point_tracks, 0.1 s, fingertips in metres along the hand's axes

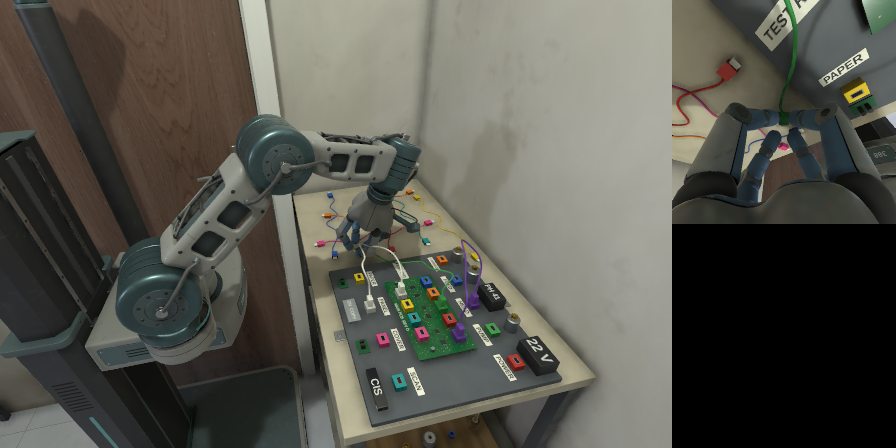R 54 51 848, -24 69 68, -94 -1 -33, 22, tips 0 -22 157, 21 0 157, 0 19 156, -19 0 156. Base. Camera 562, -5 -83 -56
0: (372.5, 208.5, 0.766)
1: (364.8, 243.6, 0.855)
2: (348.9, 243.7, 0.841)
3 thumb: (0.000, -0.022, 0.157)
4 index: (0.021, 0.000, 0.157)
5 middle: (0.000, 0.019, 0.156)
6 ring: (-0.019, 0.000, 0.156)
base: (0.000, 0.000, 0.000)

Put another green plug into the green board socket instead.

0: (372.8, 207.7, 0.767)
1: (364.7, 243.6, 0.854)
2: (349.3, 242.9, 0.842)
3 thumb: (0.000, -0.020, 0.157)
4 index: (0.018, 0.000, 0.156)
6 ring: (-0.018, 0.000, 0.156)
